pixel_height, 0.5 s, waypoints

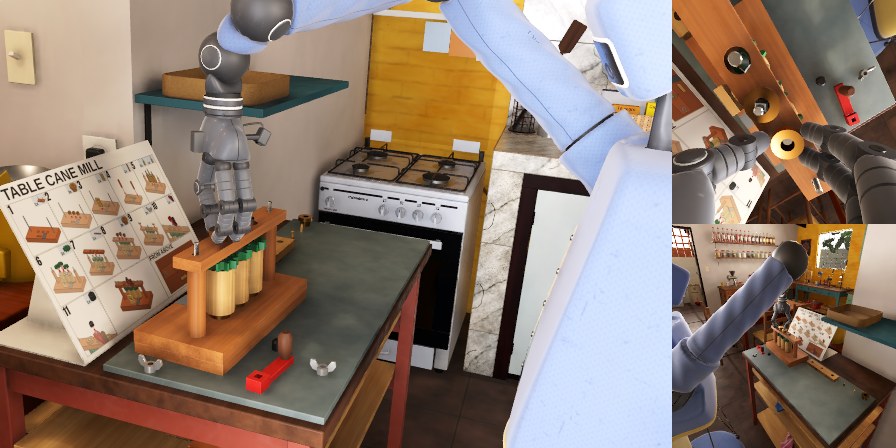R -163 364 1045, -1 100 -4, 57 -3 -82, 32, tips 0 -27 176, 15 27 178, -15 27 178. Base. Camera 573, 2 32 95, 100 -6 0

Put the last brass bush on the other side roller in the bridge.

R219216223500500500505t500496501i500502500m500502500 B500500500
